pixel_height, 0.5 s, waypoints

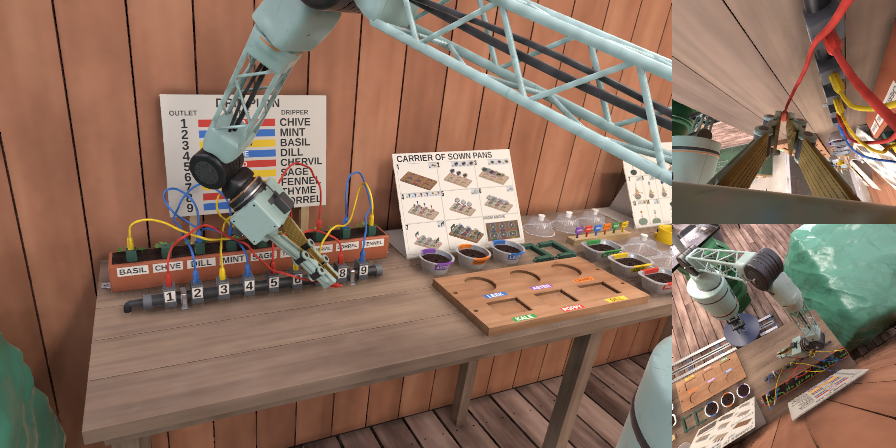R 7 522 957, 69 72 -2, 17 -14 98, 11. Base. Camera 602, 2 38 92, 100 -6 0

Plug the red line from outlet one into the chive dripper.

R284258119567494517489 B500500500
